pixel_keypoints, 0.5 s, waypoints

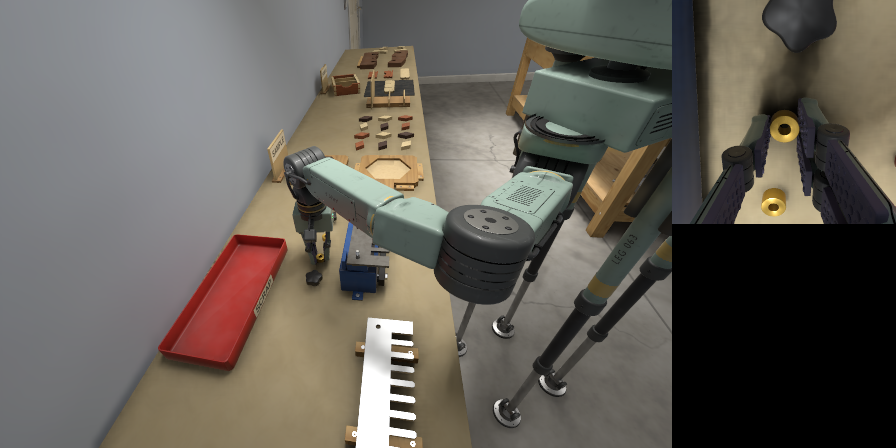R -40 74 759, 8 76 65, -100 3 9, 20. Base. Camera 565, -8 -76 -65

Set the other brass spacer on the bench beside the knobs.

R477487500494542499472542501 B500500500
